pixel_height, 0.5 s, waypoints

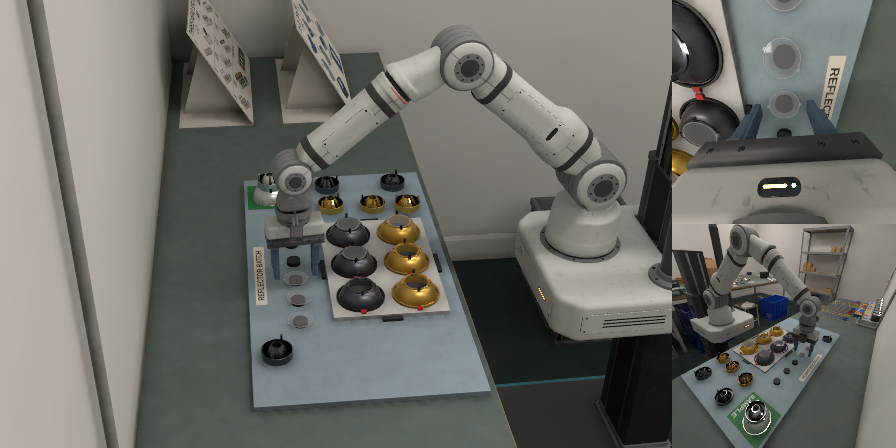R -79 1123 1561, 1 100 0, -98 1 -19, 64. Base. Camera 1166, 0 54 84, 100 0 0

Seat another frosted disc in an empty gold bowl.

R294273033 B500500500
